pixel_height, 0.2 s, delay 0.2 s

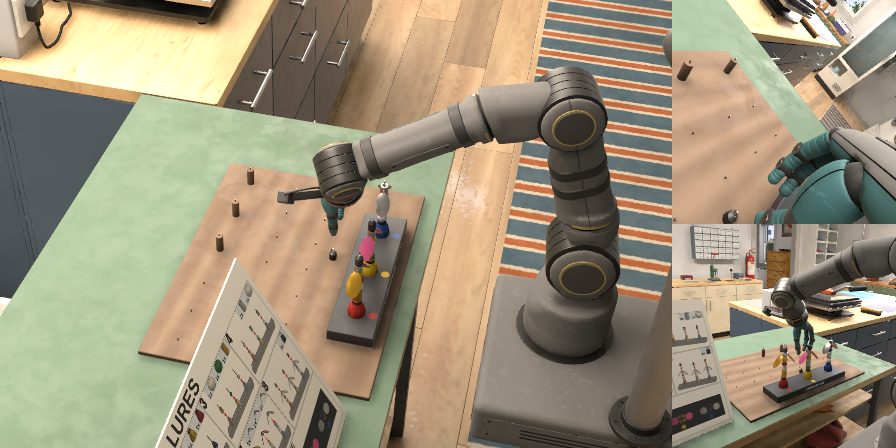R 26 1143 1265, 0 100 0, 8 0 100, 23, tips 12 22 105, 20 57 106, 5 57 106. Base. Camera 1232, 2 67 74, 100 -3 0

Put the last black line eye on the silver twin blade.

R332231065500518500501t500499500i500501500m500501500
